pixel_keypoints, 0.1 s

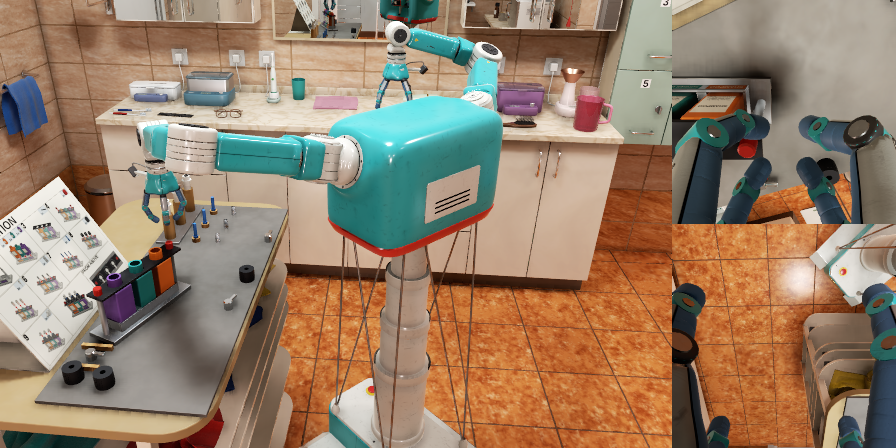R 190 -398 1931, 0 89 46, -78 29 -56, 126, tips 0 -73 123, 72 0 123, 0 72 123, -72 0 123. L -425 -18 1487, 0 89 46, -30 -44 84, 32, tips 0 23 123, 23 0 123, 0 -22 123, -22 0 123. Base. Camera 868, 0 -88 -47

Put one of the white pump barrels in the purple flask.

R559261500573311500540322500i500500500r500500500 L324411536329467536330482533t500501500i501500500m500499500r499500500 B500500500
